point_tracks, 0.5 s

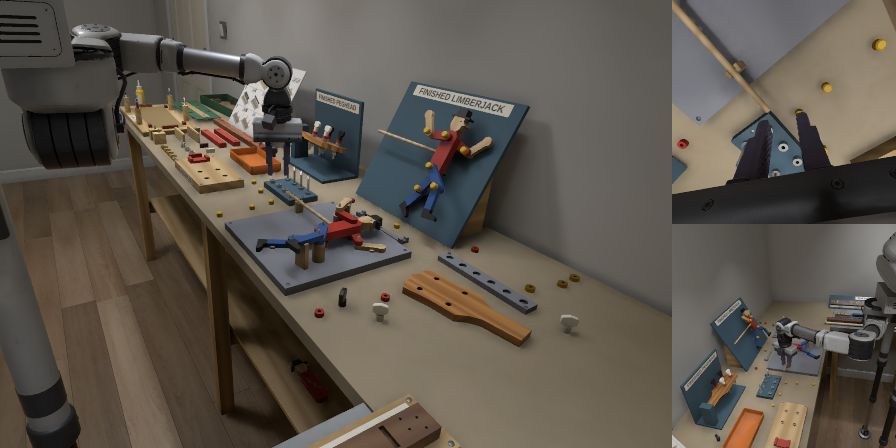R -140 -131 1052, -5 90 42, -99 1 -14, 26. Base. Camera 440, 5 -90 -43
0: (276.6, 118.9, 1.001)
1: (286.8, 168.9, 1.055)
2: (267.4, 168.8, 1.049)
base: (0.000, 0.000, 0.000)

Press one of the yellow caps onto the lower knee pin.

0: (269.2, 141.1, 1.051)
1: (279.1, 187.9, 1.104)
2: (260.6, 187.3, 1.101)
